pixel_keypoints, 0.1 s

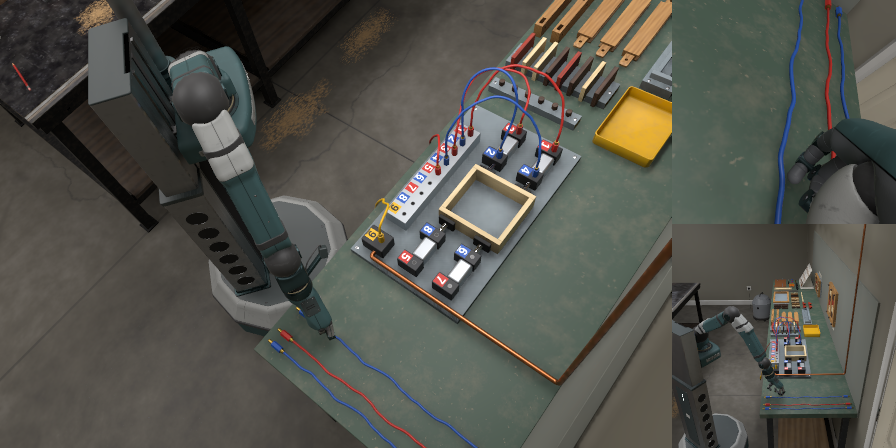R -34 220 1327, 6 28 96, 44 85 -28, 36, tips 15 12 112, 15 82 113, 6 43 74. Base. Camera 2100, -16 -47 -87

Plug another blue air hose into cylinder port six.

R485634505484626505496662503t500500500i500500500m500500500
